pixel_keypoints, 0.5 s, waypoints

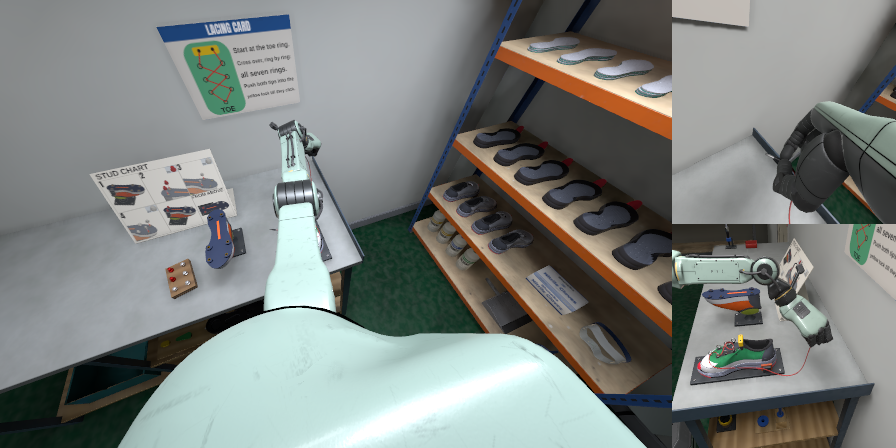R -146 -308 1010, -27 36 89, 65 -62 45, 0, tips 22 46 129, 25 64 131, 8 54 75, -14 52 68. Base. Camera 822, 0 -59 -81

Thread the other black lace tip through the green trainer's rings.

R472371496466400497470397497t502510495i502489493m500499500r500500500 B499500500
